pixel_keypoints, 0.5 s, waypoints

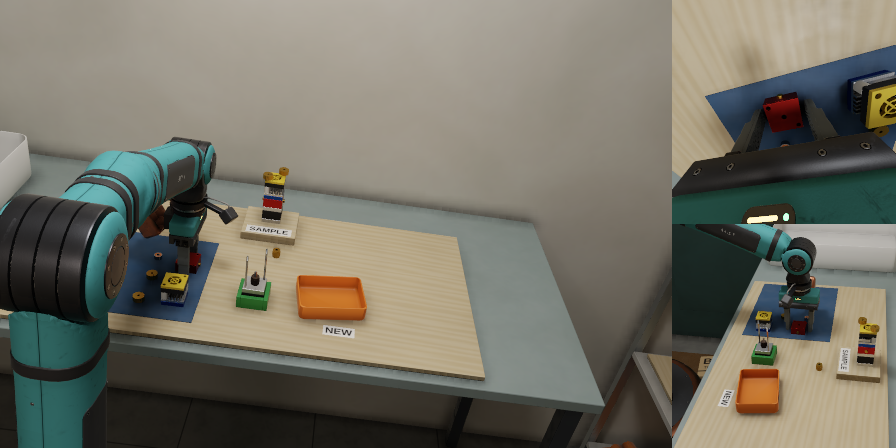R -299 73 1317, -13 84 53, -7 52 -85, 56. Camera 1652, 13 -84 -53

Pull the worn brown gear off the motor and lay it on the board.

R361434464364499467355530465
